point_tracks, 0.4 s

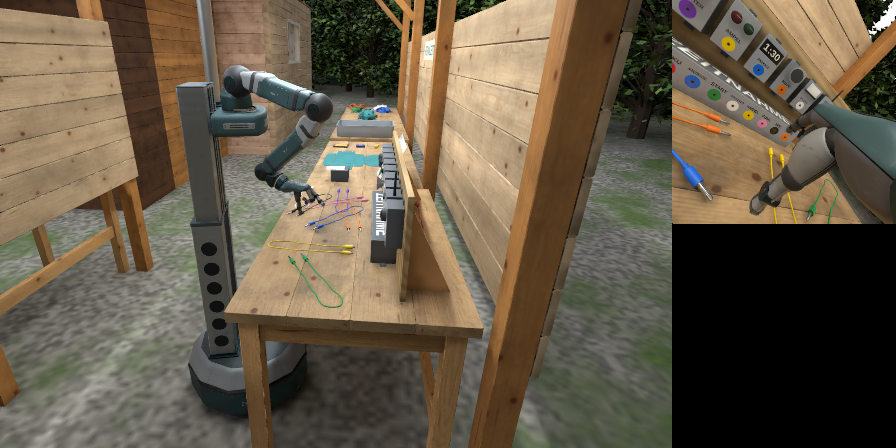R -99 -64 1547, 44 88 20, 79 -27 -55, 72, tips 15 -12 123, 16 106 124, 6 44 74. Base. Camera 1509, 1 -92 -39
0: (296.0, 179.5, 1.523)
1: (301.3, 210.2, 1.572)
2: (318.9, 203.3, 1.521)
3: (0.015, -0.012, 0.123)
4: (0.016, 0.106, 0.124)
5: (0.006, 0.044, 0.074)
base: (0.000, 0.000, 0.000)

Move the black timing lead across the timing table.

0: (303.7, 177.5, 1.554)
1: (309.5, 206.6, 1.602)
2: (324.1, 201.4, 1.574)
3: (0.015, 0.003, 0.124)
4: (0.015, 0.089, 0.124)
